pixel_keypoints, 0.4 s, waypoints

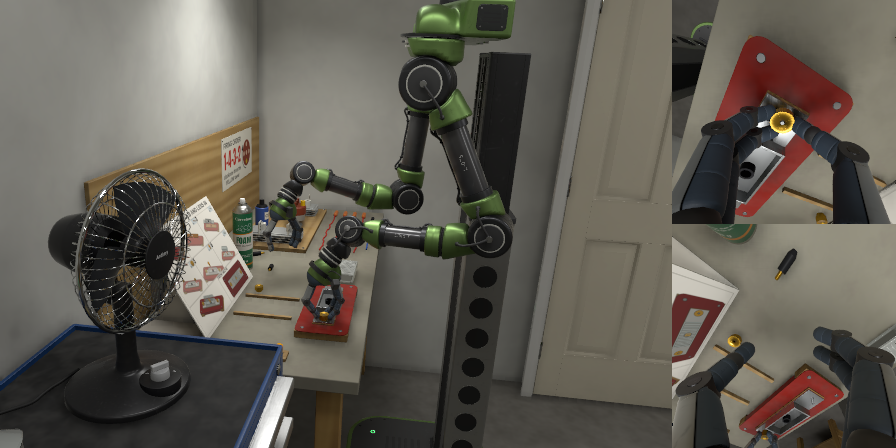R -171 66 1712, -4 96 29, 79 -15 60, 64, tips 0 -41 145, 12 40 147, -12 40 147. L -35 237 1423, -4 95 30, -95 6 -31, 13, tips 0 16 143, 12 -17 147, -12 -12 145. Base. Camera 700, 4 -95 -30

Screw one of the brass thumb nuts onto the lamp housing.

R446475500434533498458526502t500500500i500500500m500500500 L487569500482631502490631497t500464476i500536480m500527485 B500500500
